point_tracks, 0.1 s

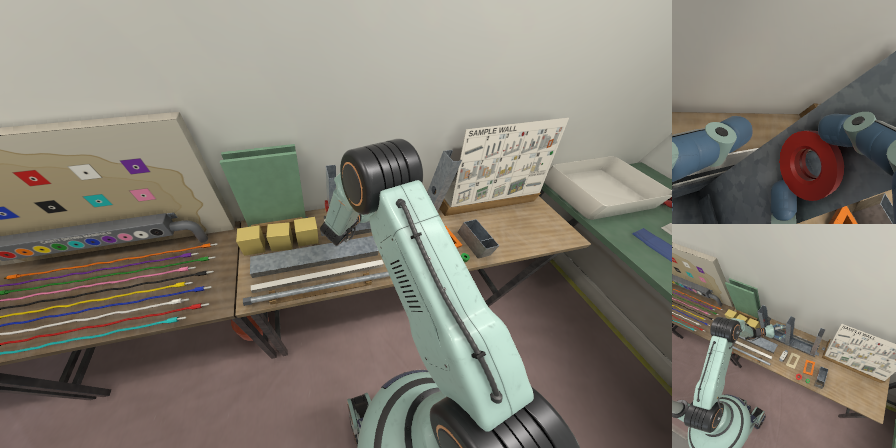R 145 -96 876, 58 -45 68, 81 24 -53, 49, tips 0 -31 147, 29 16 147, -29 16 147. Base. Head -12 50. Camera 759, 0 -64 -77
0: (357.8, 210.4, 0.794)
1: (366.2, 195.2, 0.894)
2: (383.1, 198.7, 0.858)
3: (0.000, -0.031, 0.147)
4: (0.029, 0.016, 0.147)
5: (-0.029, 0.016, 0.147)
base: (0.000, 0.000, 0.000)
head: (-0.208, 0.874)

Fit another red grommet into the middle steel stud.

0: (358.1, 210.4, 0.794)
1: (366.8, 195.3, 0.893)
2: (383.0, 198.6, 0.858)
4: (0.026, 0.017, 0.147)
5: (-0.026, 0.017, 0.147)
